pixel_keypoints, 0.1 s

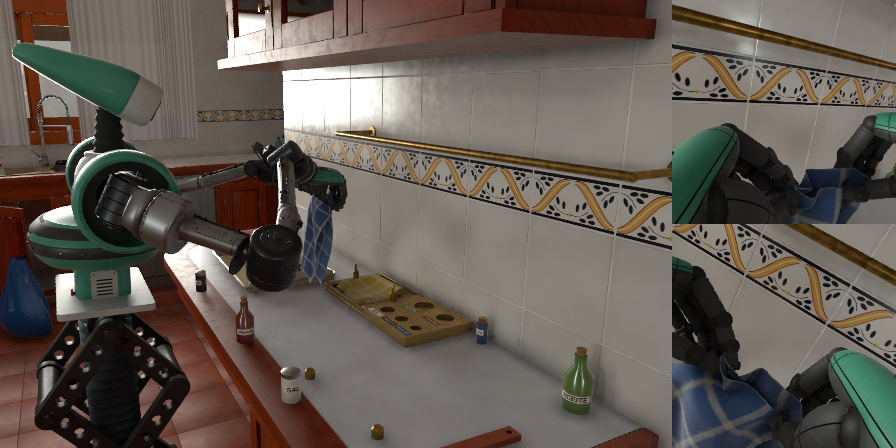R -16 -51 1438, 15 80 58, 75 -48 45, 0, tips 19 50 120, 22 59 127, 4 48 123, -13 47 122, -27 50 110. L -49 -78 1507, 44 70 -57, -89 42 -18, 0, tips 19 -49 120, 22 -61 127, 5 -50 123, -13 -50 122, -27 -51 109. Base. Camera 591, -1 -97 -23

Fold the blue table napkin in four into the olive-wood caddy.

R489418495488478500494473500t501525485i497473489m501495497r500500500l500500500 L465411496477459498484454497t501475484i498527489m500506497r500500500l500500500
